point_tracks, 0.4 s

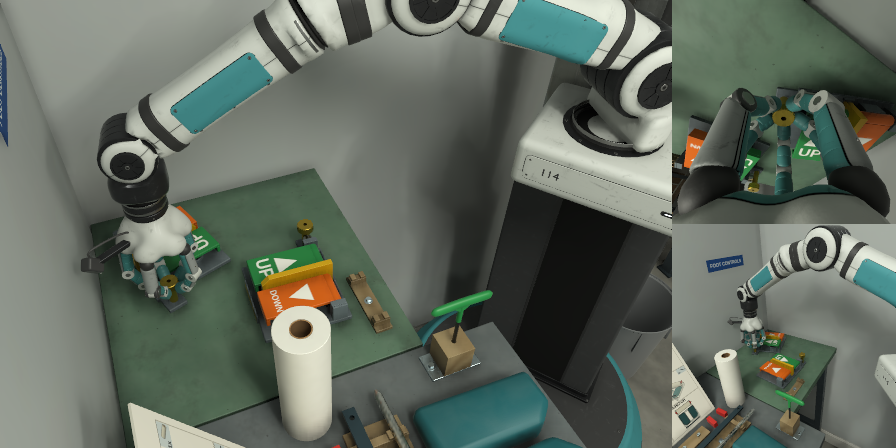R -258 89 923, 1 73 68, 6 -68 73, 22, tips 0 -19 145, 17 -6 146, 11 15 146, -11 16 146, -19 -6 145. Base. Camera 754, 0 -73 -69
0: (150.6, 224.0, 0.841)
1: (163.8, 291.4, 0.907)
2: (171.1, 270.8, 0.938)
3: (0.000, -0.019, 0.145)
4: (0.017, -0.006, 0.146)
5: (0.011, 0.015, 0.146)
6: (-0.011, 0.016, 0.146)
7: (-0.019, -0.006, 0.145)
base: (0.000, 0.000, 0.000)

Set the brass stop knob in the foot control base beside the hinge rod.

0: (150.0, 223.9, 0.839)
1: (164.4, 287.7, 0.911)
2: (169.2, 274.4, 0.931)
3: (0.000, -0.013, 0.143)
4: (0.008, -0.002, 0.141)
5: (0.005, 0.007, 0.141)
6: (-0.006, 0.007, 0.141)
7: (-0.009, -0.003, 0.141)
